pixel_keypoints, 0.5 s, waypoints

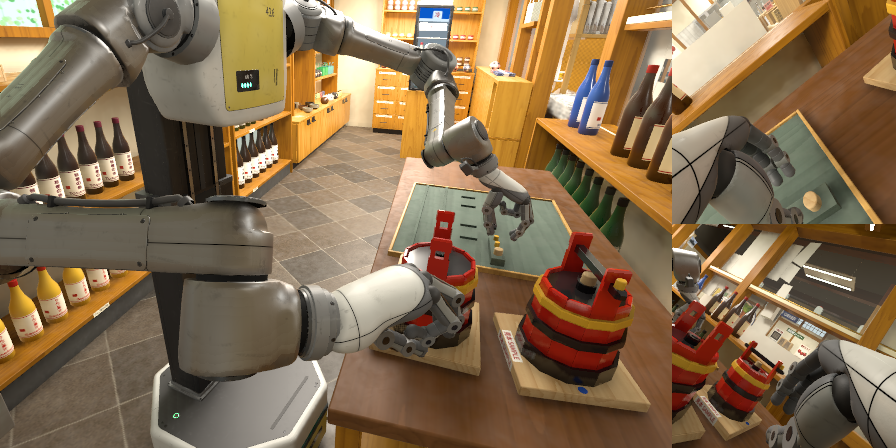R 106 125 442, 59 60 54, 73 -69 -3, 21, tips 16 32 134, 26 69 136, 7 69 136, -11 43 71. L 384 17 901, -1 91 42, -96 -13 26, 32, tips 15 -27 134, 26 -75 135, 7 -75 135, -11 -43 71. Base. Camera 1267, 4 -90 -43

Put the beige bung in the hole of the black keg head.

R535581499577683500606642499t500500500i500500500r500500500 L670461508647529509674535507t500500500i500500500m500500500r500501500 B500500500
